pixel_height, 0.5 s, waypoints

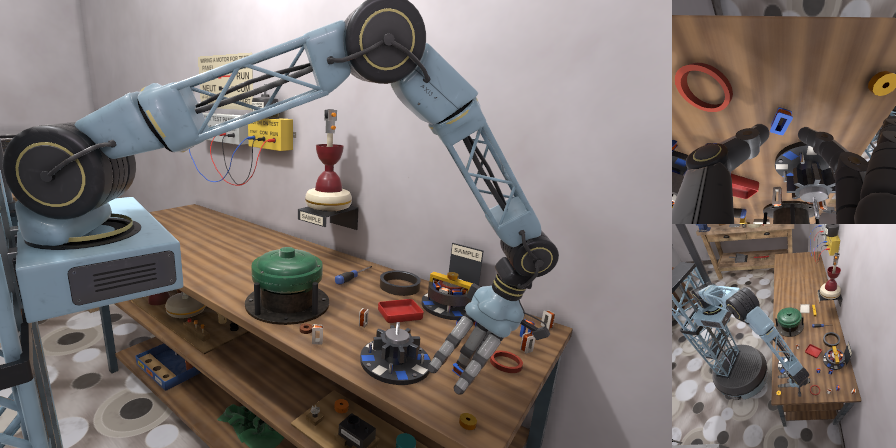R 313 523 769, -20 96 17, -68 -1 -73, 39, tips 0 -32 176, 30 124 157, 0 30 178, -30 124 157. Base. Camera 583, 1 29 96, 100 -3 0

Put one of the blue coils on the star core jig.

R473359052520539516501t500500500i500500500m500500500r500500500 B500500500
